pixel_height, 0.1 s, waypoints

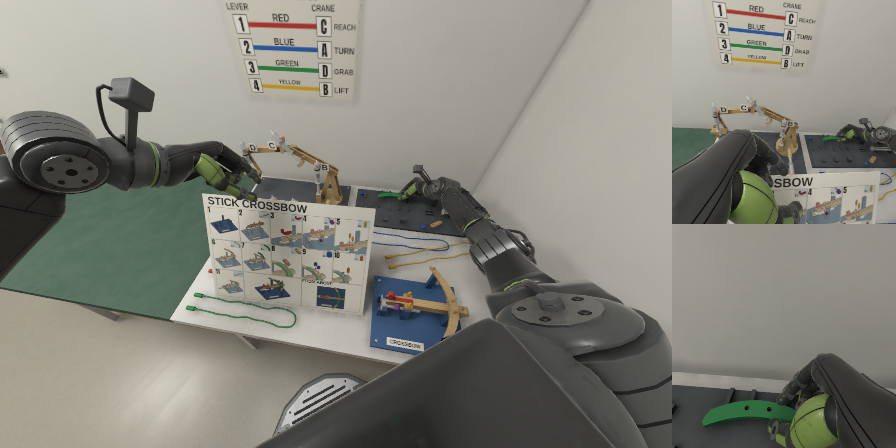R 263 602 679, -53 82 21, 37 0 93, 7, tips 15 31 124, 16 60 125, 6 44 71, -10 40 62, -21 39 56. L -153 263 321, 66 75 4, 7 -1 -100, 19, tips 15 -23 124, 15 -71 126, 6 -43 74, -10 -40 66, -21 -39 60. Base. Head -24 49. Camera 627, 0 75 66, 100 0 0

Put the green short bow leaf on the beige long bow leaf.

R401193032501501500493t501510497i501489496m500500495r500501495l500501496 L251185364499500499499t501500500i500500500m500500500l499500499 B500500501 E501499
